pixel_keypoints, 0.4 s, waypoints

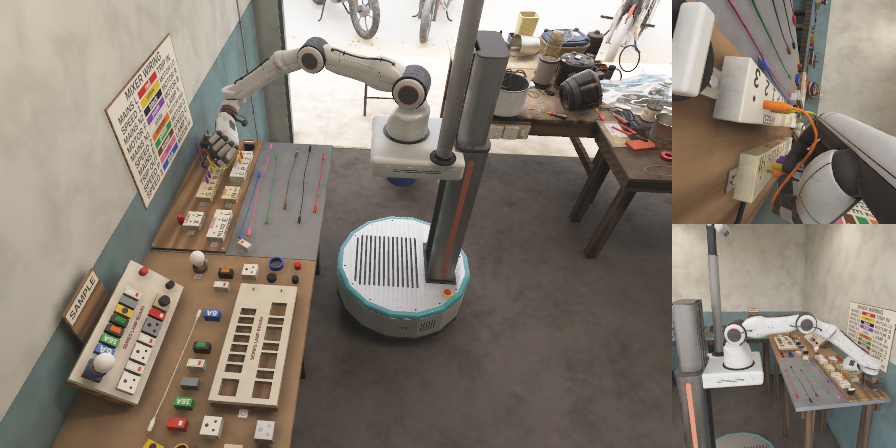R -489 -239 1752, -66 75 3, 58 53 -62, 0, tips 24 60 154, 25 85 155, 9 64 89, -14 61 79, -31 59 72. Base. Camera 1132, 0 -71 -71

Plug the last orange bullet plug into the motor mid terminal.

R394372502373405504376410500t503513493i502489494m500500500r499500500l501500500 B500500500
